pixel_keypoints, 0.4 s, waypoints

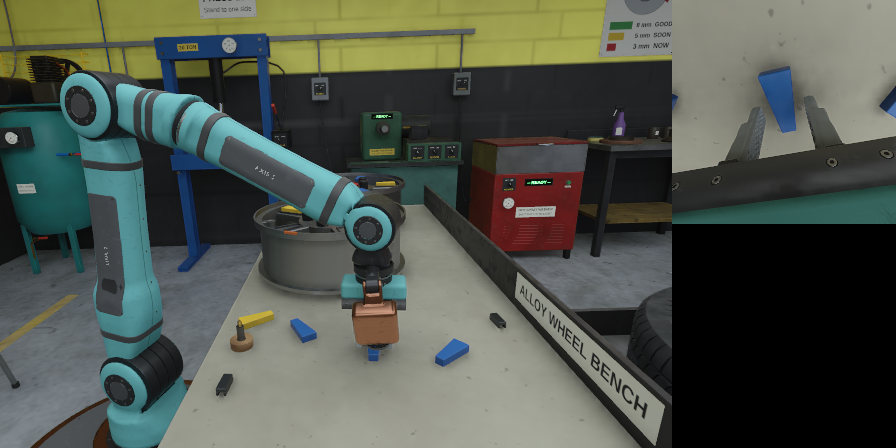R 70 212 723, 3 96 28, 99 0 -12, 44. Base. Camera 435, -3 -96 -28

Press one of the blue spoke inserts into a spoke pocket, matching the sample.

R536586502519674502554676503
